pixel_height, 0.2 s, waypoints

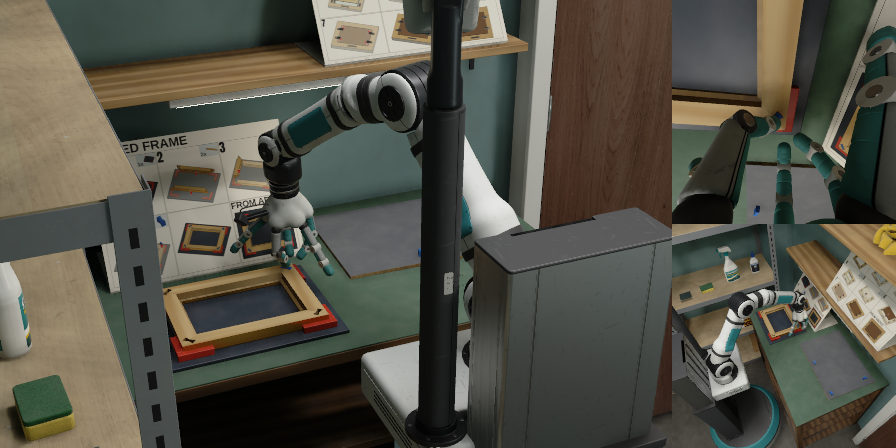R -114 926 1747, 4 100 7, 45 -8 89, 24, tips 0 -20 146, 112 -37 129, 12 16 146, -12 16 146, -107 -35 134. Base. Camera 976, -1 44 90, 100 2 0

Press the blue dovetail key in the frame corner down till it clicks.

R290259041498500501501t500500500i501500500m500500500r499500500l493498494 B500499500
